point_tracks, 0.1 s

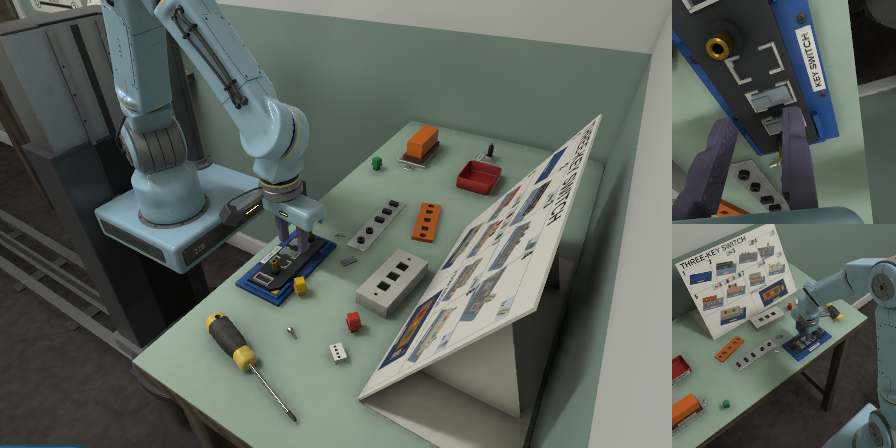R -86 20 737, 2 80 60, -77 -37 52, 34. Camera 513, -2 -80 -61
0: (278.3, 174.1, 0.665)
1: (296.5, 240.5, 0.723)
2: (274.2, 228.4, 0.752)

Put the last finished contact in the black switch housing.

0: (288.8, 173.4, 0.664)
1: (303.8, 242.5, 0.717)
2: (285.8, 225.4, 0.756)
